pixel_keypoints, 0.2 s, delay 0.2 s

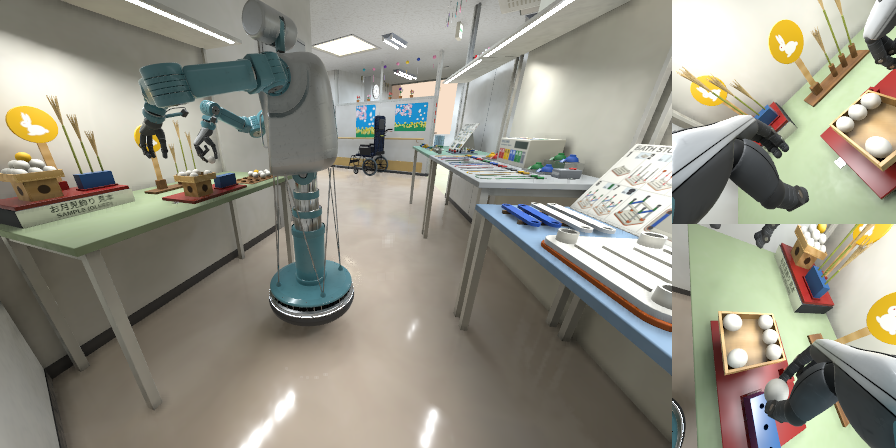R -610 -321 1185, 32 84 43, -91 41 -13, 18, tips 15 24 124, 15 70 125, 7 44 63. L -683 -266 933, 2 93 37, 93 12 -34, 56, tips 15 -11 124, 21 -82 125, 4 -82 125. Base. Camera 1036, -1 -93 -37

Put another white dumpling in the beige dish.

R347371423367406427362410429t501511498i501490498m500500500 L313345500330396498315395502t500501500i500500500m500500500 B500500500
